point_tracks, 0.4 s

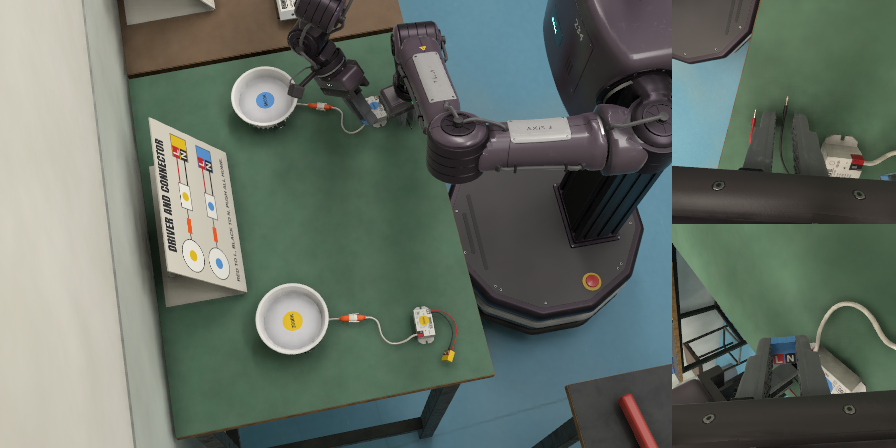R 61 -213 1880, 54 69 48, -51 -19 84, 19. L 146 -219 1921, 2 35 94, -90 40 -14, 14. Base. Camera 1735, -2 -35 -93
0: (333.2, 70.3, 1.822)
1: (370.9, 117.2, 1.864)
2: (360.4, 115.5, 1.896)
10: (409.6, 87.0, 1.809)
11: (398.8, 119.0, 1.919)
12: (413.7, 112.5, 1.924)
base: (0.000, 0.000, 0.000)

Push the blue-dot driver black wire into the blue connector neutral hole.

0: (333.2, 70.3, 1.822)
1: (368.4, 116.8, 1.871)
2: (363.0, 115.8, 1.888)
10: (409.6, 87.6, 1.812)
11: (401.9, 118.2, 1.923)
12: (410.7, 114.4, 1.926)
